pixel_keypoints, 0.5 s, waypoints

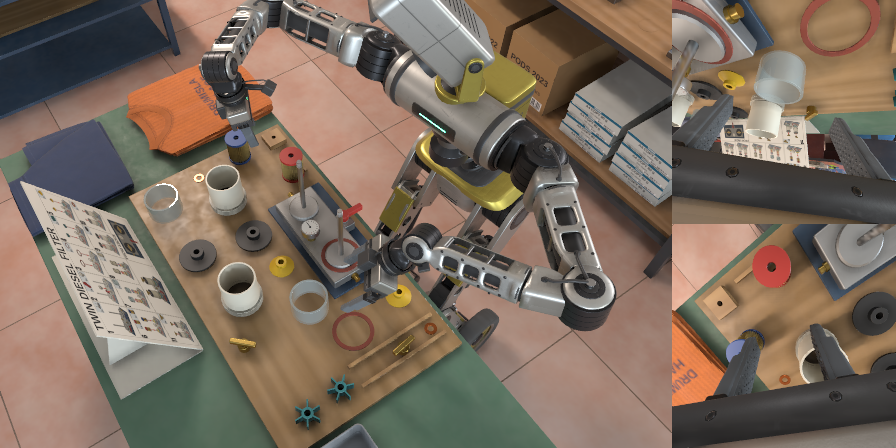R -196 -214 1445, 20 52 83, 19 81 -55, 53. L 27 120 1274, -62 41 67, -6 82 -56, 101. Base. Camera 1262, -2 -57 -82

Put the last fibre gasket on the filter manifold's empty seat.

R398309500 L555619533514684534519607532 B500500500
